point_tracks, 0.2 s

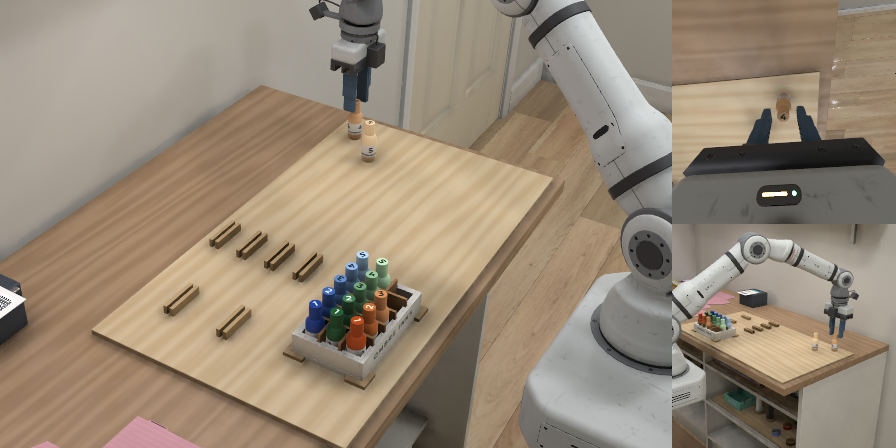R 36 -221 1720, -3 82 57, 51 -48 72, 36. Camera 894, 3 -82 -58
0: (358.2, 35.7, 1.652)
1: (347.3, 104.6, 1.700)
2: (362.8, 92.6, 1.740)

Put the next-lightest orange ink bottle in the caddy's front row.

0: (358.5, 41.0, 1.656)
1: (347.7, 109.6, 1.705)
2: (363.2, 97.4, 1.745)
